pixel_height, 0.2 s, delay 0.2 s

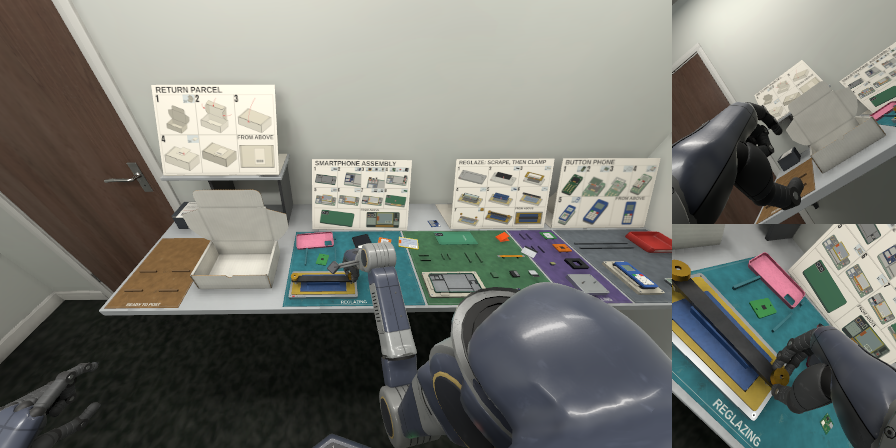R 53 606 456, 0 100 -1, -28 1 96, 15, tips 13 32 124, 25 62 125, 6 63 125, -10 42 56, -22 42 51. L -441 490 120, 11 57 81, -8 82 -57, 42, tips 15 -8 118, 15 -86 119, 7 -44 74, -10 -40 66, -21 -39 60. Base. Head -30 40. Camera 663, 0 64 76, 100 0 0

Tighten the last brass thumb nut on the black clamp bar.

R351274058501598499485t508537482i496484493m499482491r500501499l500500500 L092386173500500500501t500500500i500500500m500500500r500500500l500500500 B500500500 E501500
